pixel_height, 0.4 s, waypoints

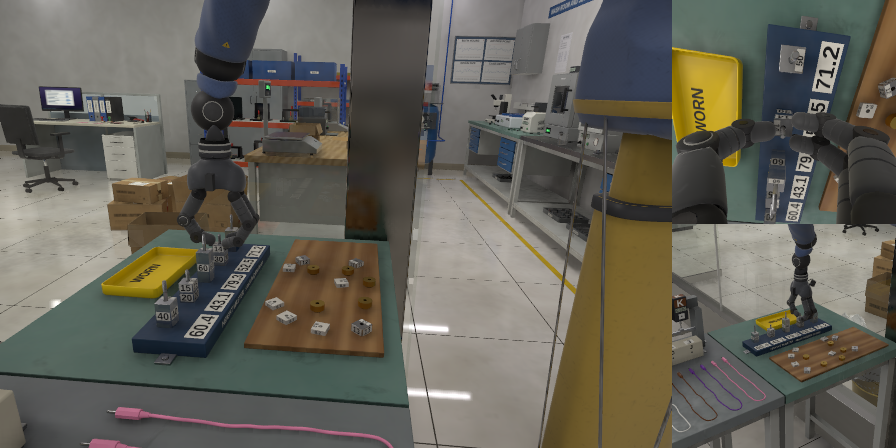R -227 304 791, 0 100 0, 100 0 -2, 16, tips 0 -21 159, 15 18 160, -15 18 160. Base. Camera 373, 1 31 95, 100 -3 0

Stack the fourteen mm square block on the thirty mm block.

R219243068500500500506t500496500i500504500m500504500 B500500500
